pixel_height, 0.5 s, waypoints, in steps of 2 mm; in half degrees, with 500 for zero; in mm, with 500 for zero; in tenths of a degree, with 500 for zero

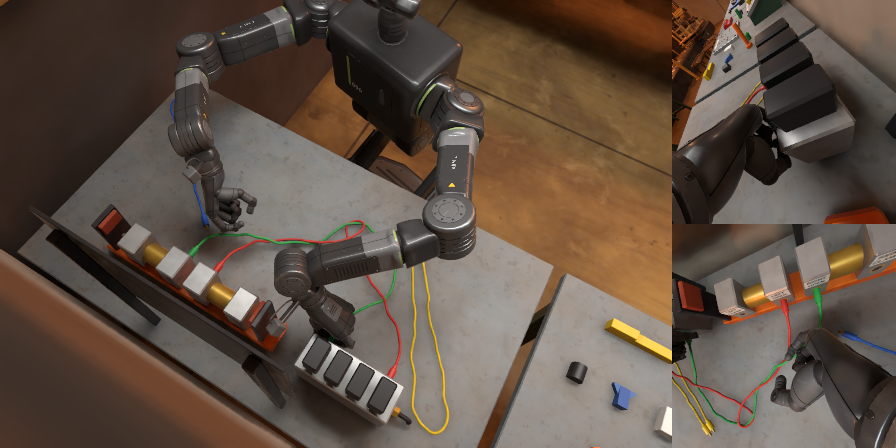R -170 969 484, 82 54 -21, -57 71 -42, 15, tips 18 26 106, 17 68 108, 6 43 74, -10 40 66, -21 39 60. L 9 1046 236, -9 99 -11, -91 -3 42, 0, tips 16 -40 104, 19 -62 107, 6 -45 62, -10 -43 56, -22 -42 51. Base. Camera 1943, 2 90 44, 100 -2 0

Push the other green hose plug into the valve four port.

R249218487500500500501t500501501i500500500m500500500r500500500l500500500 L329336448499504501500t504482488i504521487m500500500r500500500l500500500 B500500500
